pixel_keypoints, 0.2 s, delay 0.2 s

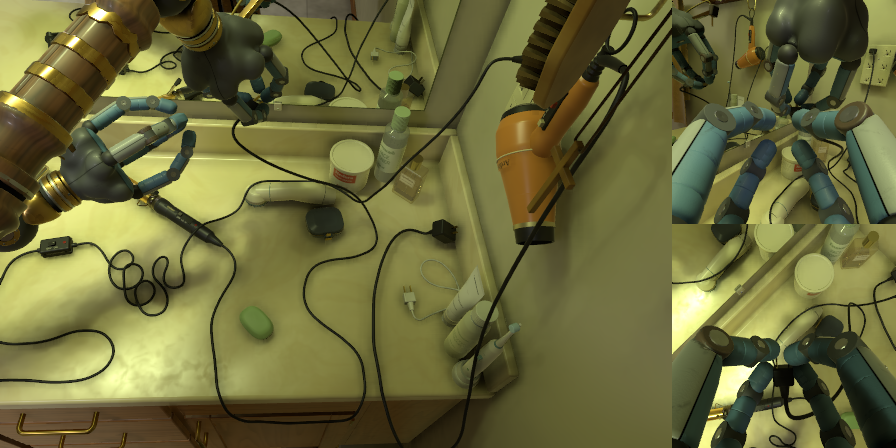R -130 -212 799, 25 23 94, 7 97 -25, 20, tips 0 -19 175, 13 0 172, 5 20 176, -23 -5 176. L -255 -158 758, 79 -56 25, 34 7 -94, 30, tips 0 25 179, 25 0 179, 0 -25 179, -25 0 179. Base. Camera 852, 10 -56 -82

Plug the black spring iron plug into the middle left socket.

R398234477434287476433307481t500501500i499500501m495493497r508505496 L319431519382360516378361508t500499500i500500500m500501500r500500500 B500500500
